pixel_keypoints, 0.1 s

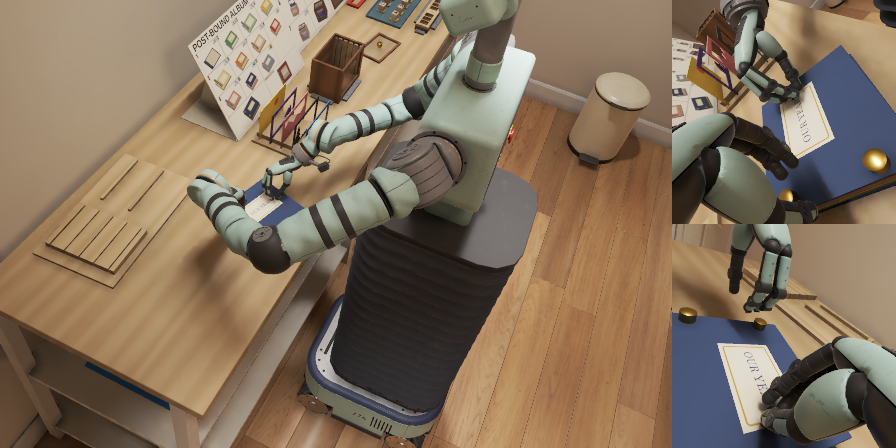R -159 -74 1718, -21 87 44, -96 -12 -24, 2, tips 12 32 104, 20 46 106, 5 47 105. L -251 -20 1621, -12 65 75, -36 68 -64, 29, tips 13 -18 105, 20 -60 105, 6 -60 105. Base. Camera 1322, 11 -63 -76

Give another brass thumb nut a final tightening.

R446397504444461505433458504t500500500i500500500m500509505 L405447491402510490407485493t500500500i500500500 B500500500
